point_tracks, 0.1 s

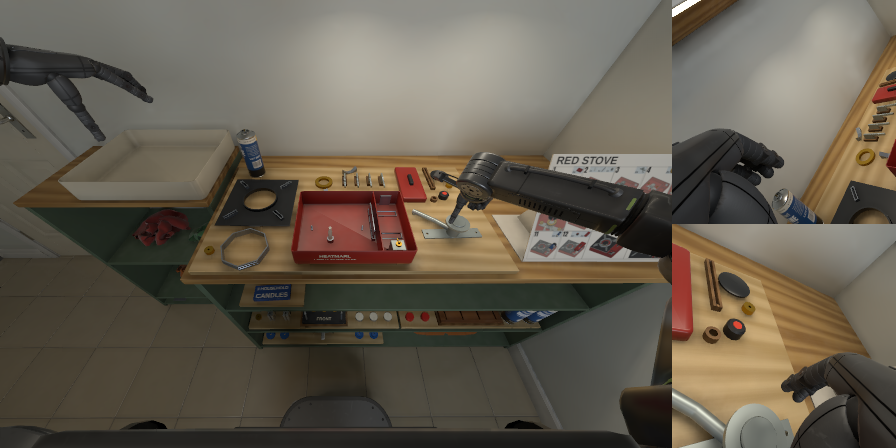R 346 -35 625, -1 67 74, 72 -51 47, 81, tips 13 -9 104, 20 87 105, 5 88 105, -8 34 55, -18 33 49. L -360 -184 378, 16 44 88, -50 81 -31, 81, tips 13 10 103, 18 -89 104, 3 -90 105, -11 -90 102, -24 -88 86. Base. Head 0 48. Camera 566, 0 -67 -74
0: (480.4, 174.9, 0.536)
1: (450.5, 219.6, 0.602)
2: (467.2, 202.1, 0.649)
3: (0.013, -0.009, 0.104)
4: (0.020, 0.087, 0.105)
5: (0.005, 0.088, 0.105)
6: (-0.008, 0.034, 0.055)
7: (-0.018, 0.033, 0.049)
10: (22.4, 28.0, 0.272)
11: (96.6, 134.4, 0.362)
12: (144.4, 95.3, 0.394)
13: (0.013, 0.010, 0.103)
14: (0.018, -0.089, 0.104)
15: (0.003, -0.090, 0.105)
16: (-0.011, -0.090, 0.102)
17: (-0.024, -0.088, 0.086)
base: (0.000, 0.000, 0.000)
head: (-0.001, 0.836)

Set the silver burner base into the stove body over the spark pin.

0: (482.2, 177.2, 0.549)
1: (450.0, 218.7, 0.620)
2: (472.5, 205.2, 0.657)
7: (-0.018, 0.033, 0.050)
10: (22.7, 28.1, 0.273)
11: (96.6, 134.4, 0.363)
12: (144.4, 95.4, 0.394)
